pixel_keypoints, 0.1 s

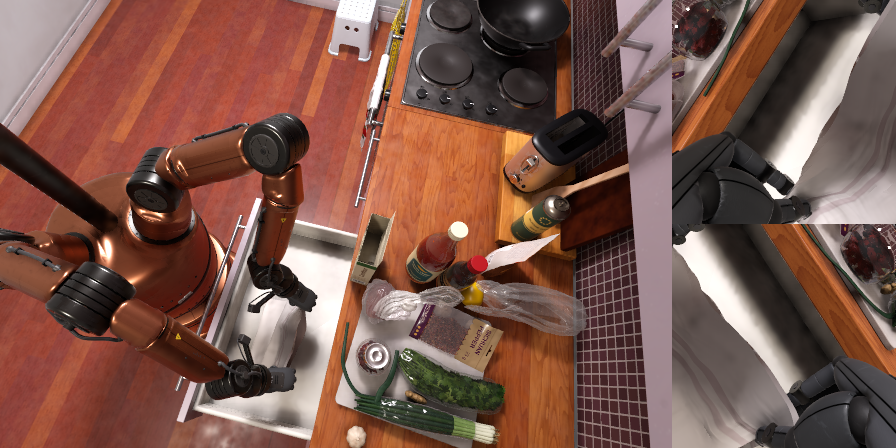R -135 380 937, -13 36 92, 99 10 10, 1, tips 13 29 105, 17 44 106, 4 43 106, -10 38 102. L -94 220 1001, -13 34 93, -91 -42 2, 0, tips 13 -32 105, 14 -45 106, 5 -38 53, -9 -36 47. Camera 1833, 6 -37 -93

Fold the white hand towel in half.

R446725494444723496449723495t502521492i499488495m500494497r500500500 L468610495462617495469622495t502480492i504521491m500500500r500500500
